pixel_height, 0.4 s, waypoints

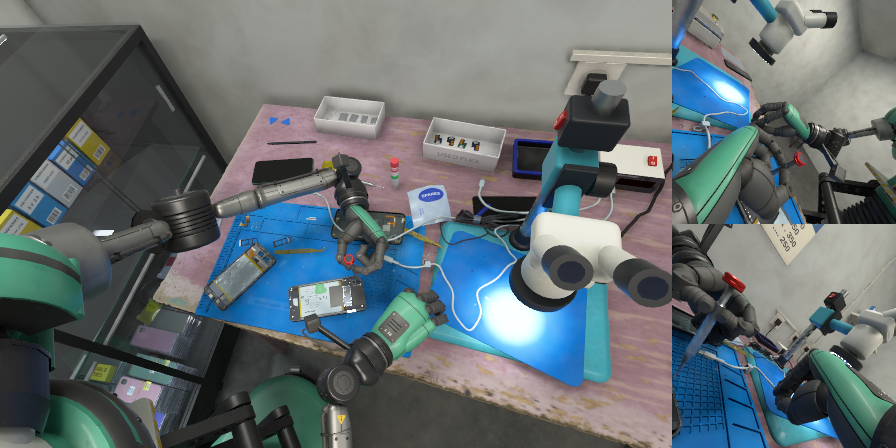R 61 646 214, 49 79 37, 56 -61 56, 0, tips 13 39 123, 22 48 125, 4 50 125, -12 51 122, -28 53 109. L -64 606 266, -46 14 -88, -89 -2 46, 0, tips 17 -37 106, 19 -53 107, 6 -46 62, -10 -43 56, -22 -42 51. Camera 694, -13 84 52, 99 15 0

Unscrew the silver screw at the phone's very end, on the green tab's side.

R423304048500500500501t501503500i500502500m500500500r500500500l500501500 L349272086500500500501t504483490i504514491m500500501r500500500l500500500
